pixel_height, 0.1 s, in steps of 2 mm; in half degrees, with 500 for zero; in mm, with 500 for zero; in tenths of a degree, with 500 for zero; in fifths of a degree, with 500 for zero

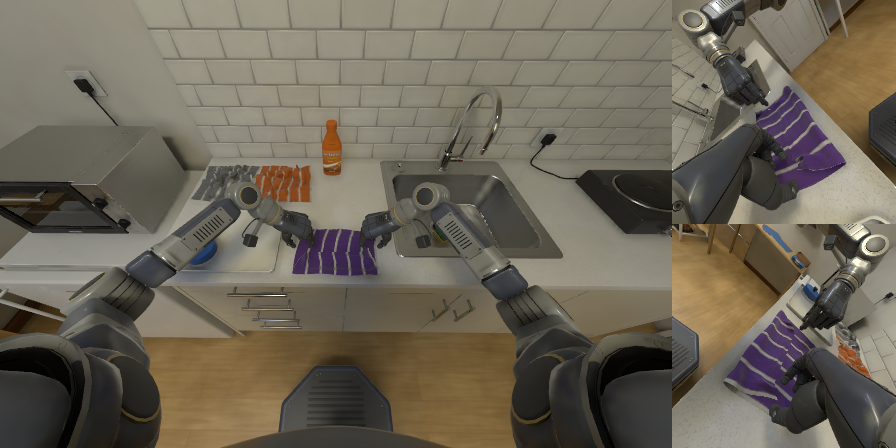R 112 584 378, 0 100 6, -100 0 1, 19, tips 15 23 124, 15 70 126, 7 44 74, -10 40 66, -22 39 60. L -108 584 379, 0 100 6, -100 0 0, 19, tips 15 -23 124, 15 -71 125, 6 -43 74, -10 -40 66, -21 -39 59. Base. Head 0 52. Camera 1541, 0 78 62, 100 0 0

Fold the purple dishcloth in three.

R371238484490500500499t500500500i500500499m499500500r500499499l500500500 L300238484490500500499t500500500i500500500m500500500r500500500l500500500 B500500500
